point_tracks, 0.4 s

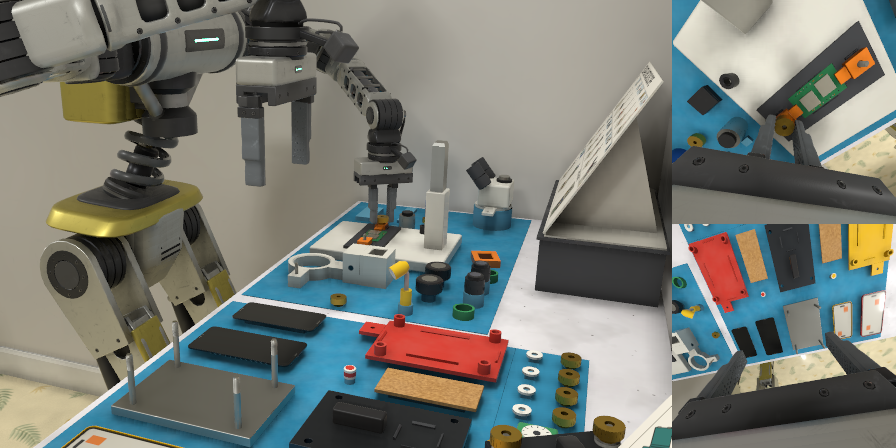R -65 -69 812, -1 96 30, -36 27 -89, 110. L 94 -16 1460, -1 96 29, -96 7 -26, 24. Base. Camera 1211, 1 -96 -30
0: (277.0, 54.7, 0.777)
1: (301.2, 152.1, 0.870)
2: (252.2, 174.6, 0.754)
10: (382.6, 157.9, 1.424)
11: (370.6, 216.1, 1.454)
12: (391.1, 214.6, 1.465)
base: (0.000, 0.000, 0.000)

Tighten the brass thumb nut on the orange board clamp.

0: (276.8, 54.7, 0.777)
1: (301.1, 152.1, 0.870)
2: (252.1, 174.6, 0.754)
10: (383.0, 158.0, 1.423)
11: (374.5, 213.9, 1.469)
12: (388.0, 217.2, 1.448)
